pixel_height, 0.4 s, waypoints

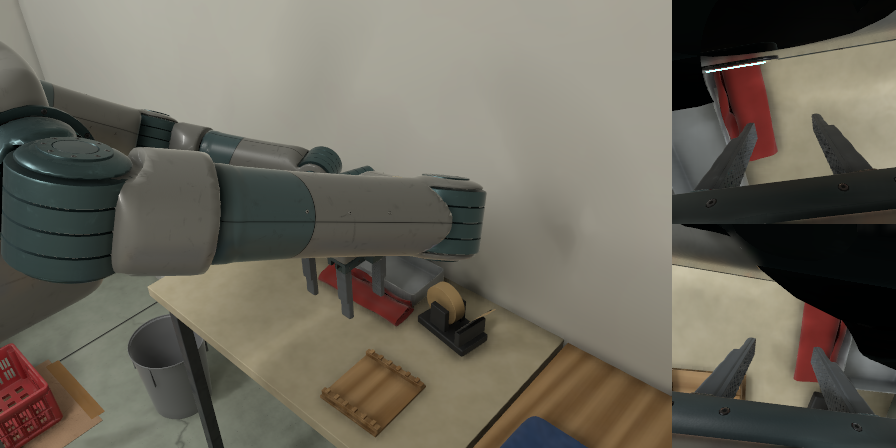R 1 861 943, 0 100 0, 72 0 70, 76. L -69 863 1018, 0 100 0, -72 0 -69, 76. Base. Camera 916, -4 58 81, 100 6 0

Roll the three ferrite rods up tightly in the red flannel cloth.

R374292052 L338270054500500500500 B500500500
